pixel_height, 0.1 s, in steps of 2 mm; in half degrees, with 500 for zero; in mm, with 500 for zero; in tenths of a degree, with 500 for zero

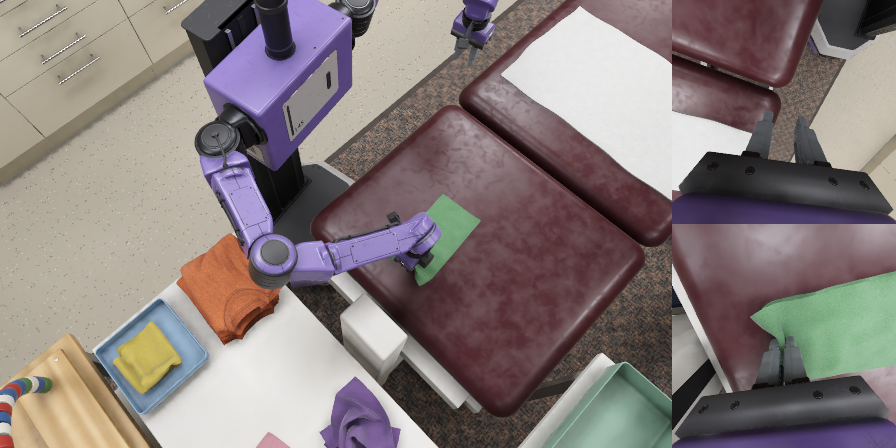R 150 1242 424, 1 100 1, 69 -1 72, 9. L 312 1082 959, 0 100 0, -80 0 60, 32. Base. Camera 2024, -3 92 40, 100 4 0

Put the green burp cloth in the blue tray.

R410262390500500500496 L464055471 B500500500
